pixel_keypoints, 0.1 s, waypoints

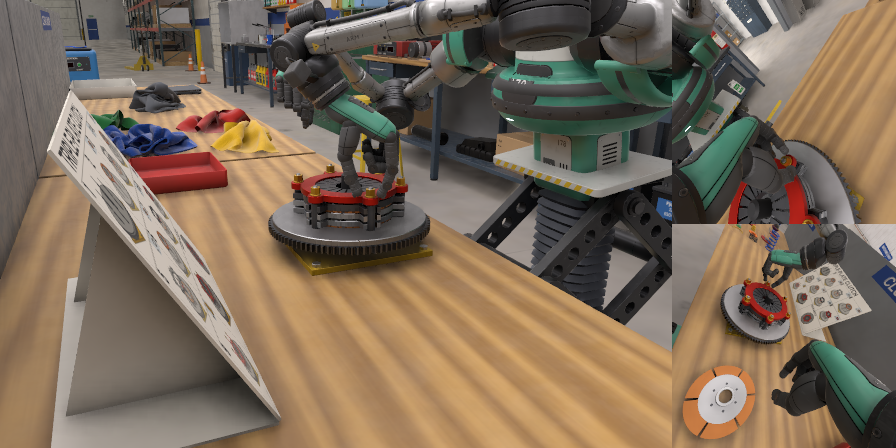R -57 -207 1148, 1 95 32, -14 32 -94, 10, tips 15 29 125, 15 64 126, 6 44 75, -10 40 66, -22 39 59. L 49 -52 839, 1 94 33, -99 -4 13, 9, tips 15 -30 125, 15 -64 125, 6 -44 74, -10 -40 66, -21 -39 59. Base. Camera 342, -1 -95 -32

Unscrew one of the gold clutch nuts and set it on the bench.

R469250500472342503469345498t500500500i500500500m500500500r500499500l500500501 L534322501524446500540447501t500494500i500505500m500500499r500500500l500500500 B500500500
